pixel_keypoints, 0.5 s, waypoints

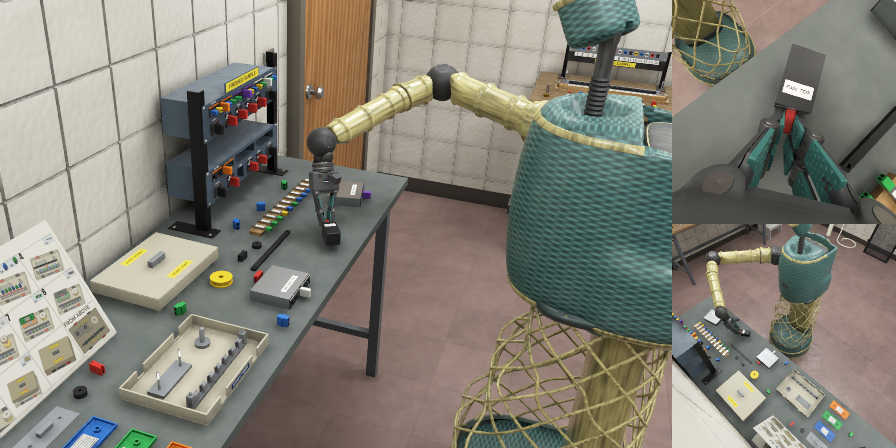R -29 -9 2018, 6 99 10, -97 8 -22, 11. Base. Camera 1851, 4 -89 -46

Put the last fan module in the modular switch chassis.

R478390489481451488475452490 B500500500
